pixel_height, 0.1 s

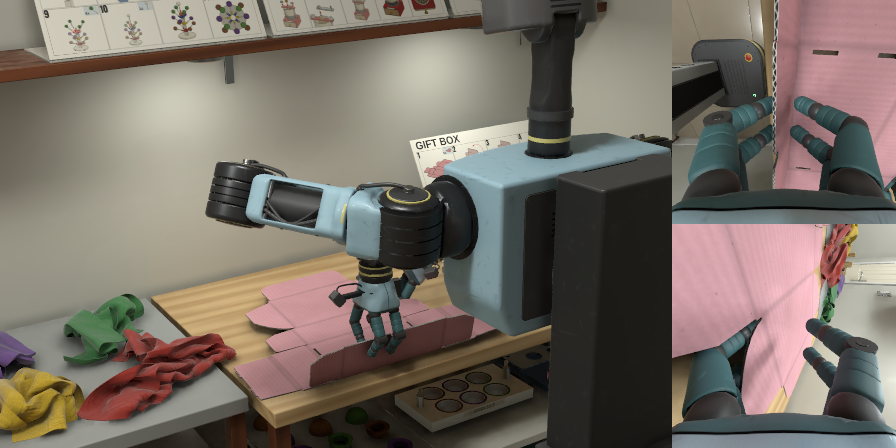R 50 784 1867, -84 47 -26, -45 -88 -14, 45, tips 18 -31 131, 19 30 131, -19 30 131, -19 -30 131. L 48 774 1581, 0 100 -2, -49 2 87, 13, tips 19 17 127, 19 -12 126, -19 -14 128, -19 15 127. Base. Camera 827, -1 32 95, 100 3 0

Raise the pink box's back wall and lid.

R371290044500500500499t500500500i500500500m500500500r500499500 L376348051501500500568t500531504i500461504m500465503r500535503 B500500500
